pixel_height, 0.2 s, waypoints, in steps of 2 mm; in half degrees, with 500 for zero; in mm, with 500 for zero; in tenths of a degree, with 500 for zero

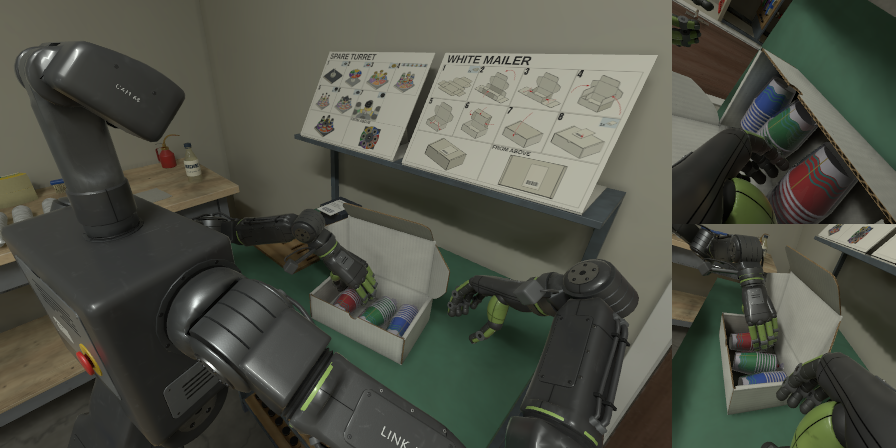R 232 455 444, -36 93 3, -32 -16 94, 43, tips 15 18 124, 21 76 125, 4 76 125, -12 76 122, -28 78 109. L 34 571 662, 14 94 30, -82 -6 57, 61, tips 15 -9 124, 21 -84 125, 4 -85 125, -13 -84 121, -27 -86 109. Base. Camera 1501, -1 48 88, 100 1 0

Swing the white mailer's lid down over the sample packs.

R464322523500499499499t500500500i500499500m500501500r500500500l500500500 L342274501500500499499t500500500i500500500m500500500r500500500l500499500 B499499500
